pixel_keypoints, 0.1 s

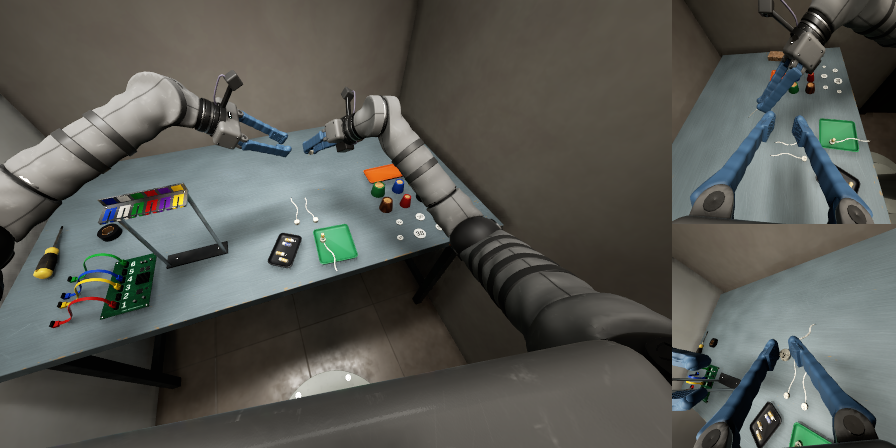R -73 -228 713, -69 4 73, 71 -19 68, 15. L -136 -202 608, 71 8 70, 28 88 -38, 28. Camera 620, 0 -62 -78

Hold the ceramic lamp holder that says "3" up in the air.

R520359485487369492492374478 L427354594469388581464373588
